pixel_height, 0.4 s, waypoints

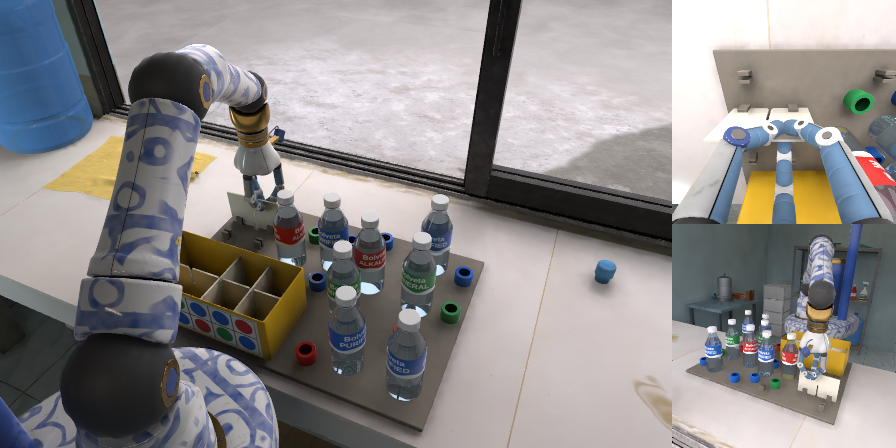R -175 663 896, 0 100 0, 56 0 -83, 0, tips 0 -7 146, 6 3 146, -9 5 146. Base. Camera 748, -2 63 78, 100 3 0

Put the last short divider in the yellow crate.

R260189118500493500499t500511494i487494492m515491490 B500500500
